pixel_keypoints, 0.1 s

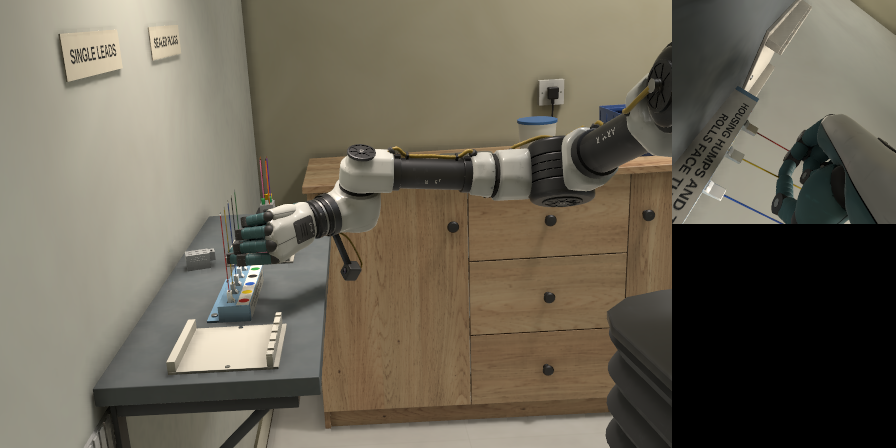R -163 44 1075, -98 16 11, -7 26 -96, 0, tips 17 42 107, 19 52 108, 7 44 65, -10 41 58, -22 41 52. Base. Camera 1267, -7 -96 -28

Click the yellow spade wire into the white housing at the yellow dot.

R468524500391542500388548500t503514490i503486490m500501499r500501499l500501499 B500500500
